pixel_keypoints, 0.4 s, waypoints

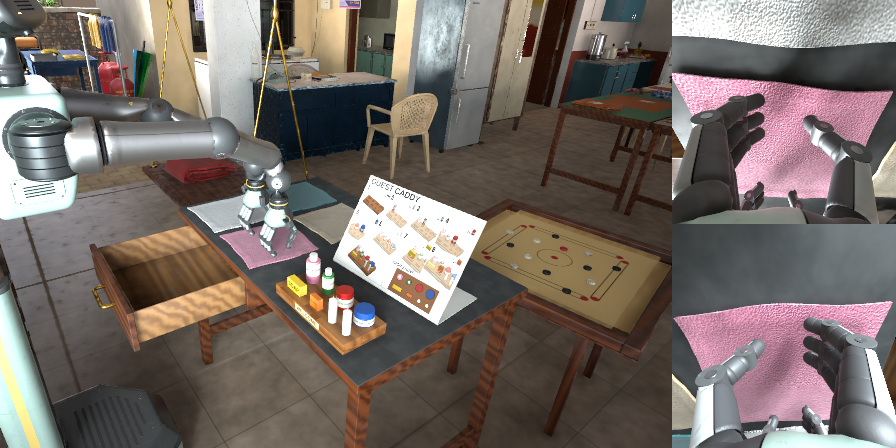R -185 75 1481, -4 90 44, -83 22 -52, 45, tips 0 -32 145, 23 31 147, 0 30 147, -23 30 146. L -280 9 1607, -4 89 45, 83 -22 52, 45, tips 0 32 145, 23 -30 147, 0 -31 146, -23 -30 147. Base. Camera 1565, 4 -89 -45

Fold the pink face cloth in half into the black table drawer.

R443483500454529501433537498t500500500i500500500m500500500r500500500 L420455501431498502411505499t500501500i500500500m500501500r500500500 B500500500
